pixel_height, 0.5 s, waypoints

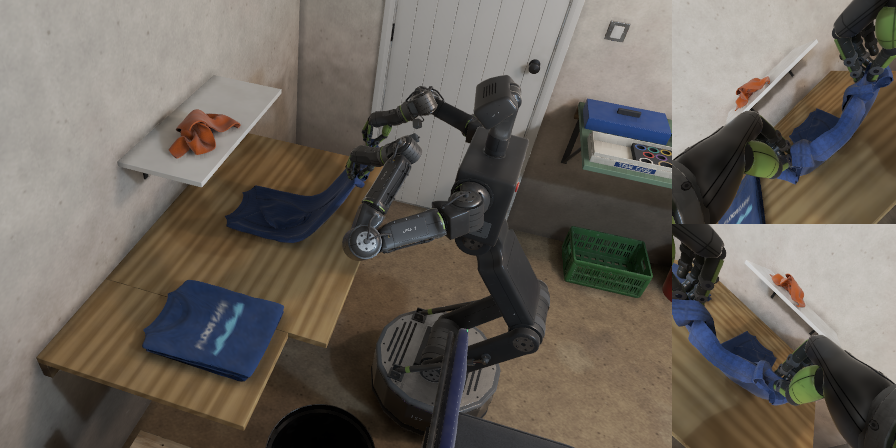R 184 989 1581, -29 96 1, -95 -29 6, 1, tips 15 36 124, 21 52 126, 3 51 127, -13 47 122, -27 49 109. L 135 988 1402, -24 96 16, 80 29 -52, 0, tips 16 -35 125, 22 -51 126, 3 -50 127, -13 -47 122, -27 -49 109. Base. Camera 1327, 5 65 76, 100 -7 0

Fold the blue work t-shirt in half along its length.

R370139350500500500499t507546473i497471485m502485491r500500500l500500500 L357169350501500502499t506451472i495528485m503516491r500500500l500500500 B500500500
